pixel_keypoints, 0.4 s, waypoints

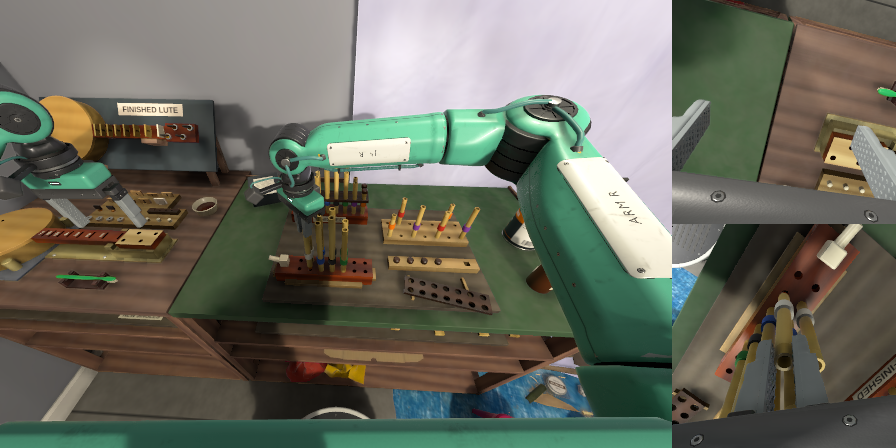R -77 13 554, 0 71 70, -68 -51 52, 14. L -467 -8 468, 0 72 70, -100 0 0, 110. Base. Camera 1523, 0 -72 -70

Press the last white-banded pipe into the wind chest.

R462448507470511512466504499 L226416501243493501306493501 B500500500
